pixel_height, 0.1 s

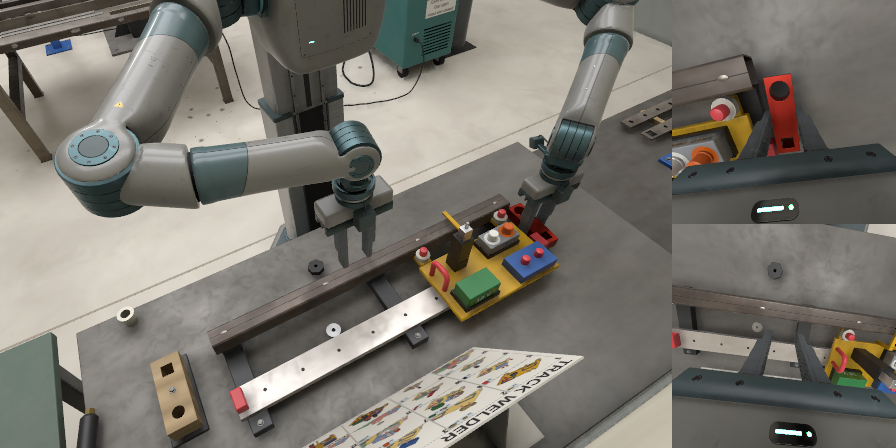R 4 657 488, 0 100 0, 88 0 47, 42. L 439 800 668, 0 100 1, 91 0 41, 40. Base. Camera 835, -4 76 65, 100 5 0

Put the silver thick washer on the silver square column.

R354254178500500500500 L537209091500499500461 B500500500
